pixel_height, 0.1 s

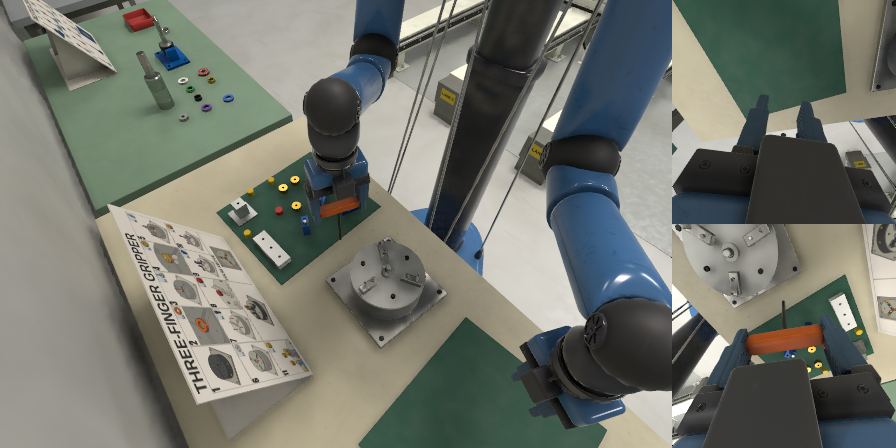R -20 522 403, 0 100 0, -94 0 -34, 79. L 246 540 90, 0 100 0, -26 0 97, 35. Base. Camera 763, -4 82 57, 100 5 0

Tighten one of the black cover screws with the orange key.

R355215243500484500490 L532390223 B500500500
